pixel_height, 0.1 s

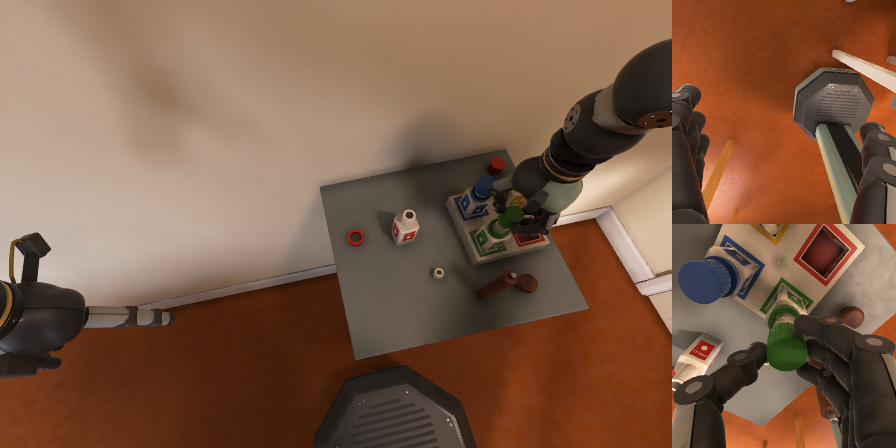R 290 538 256, -1 100 0, 80 0 -59, 28, tips 0 -21 145, 23 17 146, 0 24 147, -23 17 146. L -333 429 45, 0 100 0, 98 0 22, 126, tips 0 76 145, 23 -74 147, 0 -74 147, -23 -74 147. Base. Camera 707, -5 91 41, 100 6 0

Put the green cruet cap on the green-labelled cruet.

R511214163500500500485t500507498i500501500m500489497r500501500 L106331278 B500500500
